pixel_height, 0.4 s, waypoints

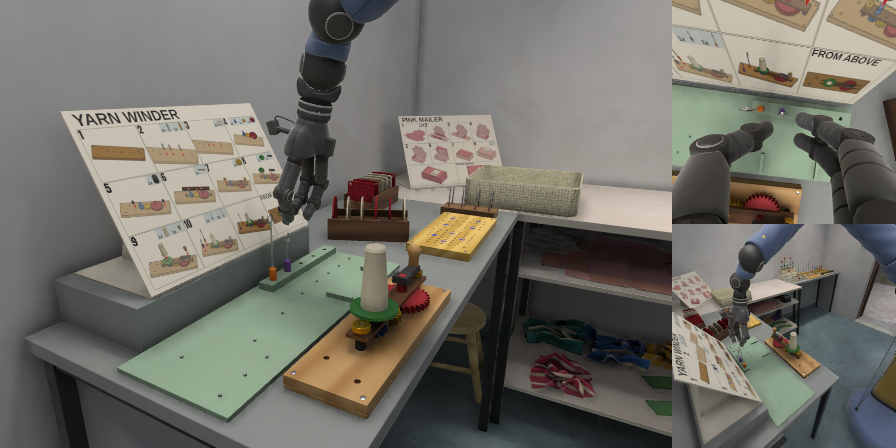R -77 222 820, -21 97 11, 43 -2 91, 27, tips 0 -25 176, 15 24 178, -15 24 178. Base. Camera 373, 0 29 96, 100 0 0

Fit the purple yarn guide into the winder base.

R290222123500473503501t500500500i500500500m500501500 B500500500
